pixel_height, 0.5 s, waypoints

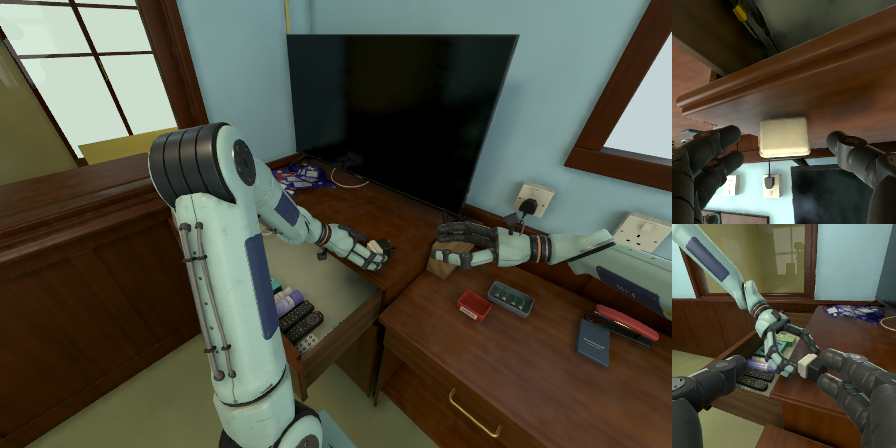R 268 428 512, -89 25 39, 43 12 90, 80, tips 0 -52 176, 15 50 178, -15 50 178. L 107 552 635, 77 55 31, -37 0 93, 94, tips 0 59 176, 15 -57 178, -15 -58 178. Camera 790, 0 58 81, 100 0 0

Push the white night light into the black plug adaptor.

R442243362500500500501t500500500i500500500m500500500 L351233315500500500501t500500500i500500500m500500500
